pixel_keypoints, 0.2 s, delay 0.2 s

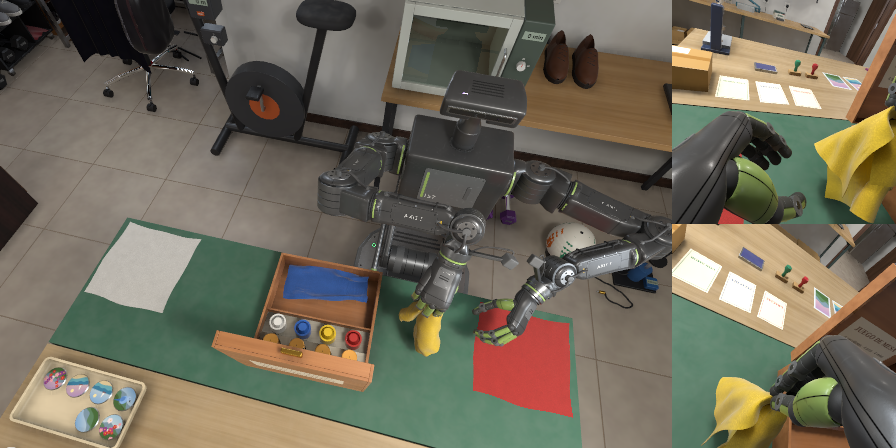R 227 193 922, -1 55 84, -49 73 -48, 0, tips 15 44 125, 21 54 127, 3 51 126, -13 47 121, -28 49 109. L 356 244 1002, -80 27 53, 11 -80 59, 40, tips 15 -20 124, 21 -74 126, 4 -75 125, -12 -75 122, -28 -77 109. Base. Camera 1864, 1 -54 -84

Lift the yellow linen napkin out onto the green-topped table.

R610595495600623495595632497t505534482i498477490m502490495r500500500l500500500 L686628504634626493639664490t500500500i501500500m500500499r500500500l500499500 B500500500
